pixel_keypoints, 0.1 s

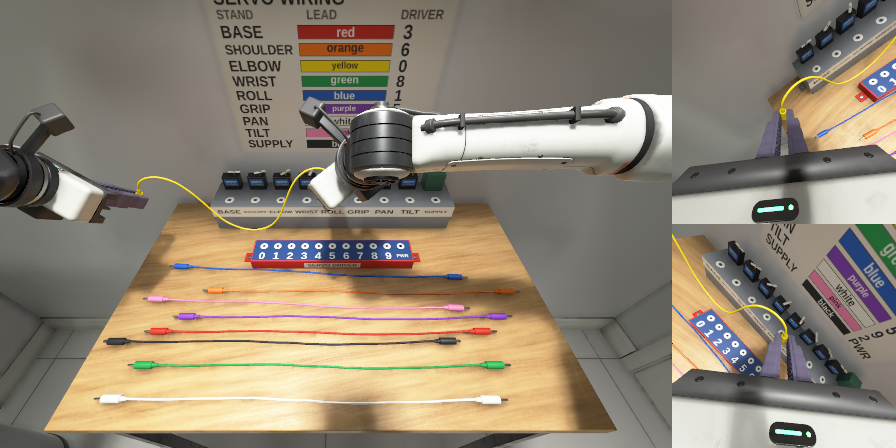R 1 -76 533, -17 0 99, 76 -63 13, 11. L -370 -46 514, 3 4 100, 88 47 -4, 11. Base. Head 0 46. Camera 1303, 0 -70 -72

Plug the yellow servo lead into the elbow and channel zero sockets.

R493425516472445505480436506 L253457516318471513308466512 B500500500
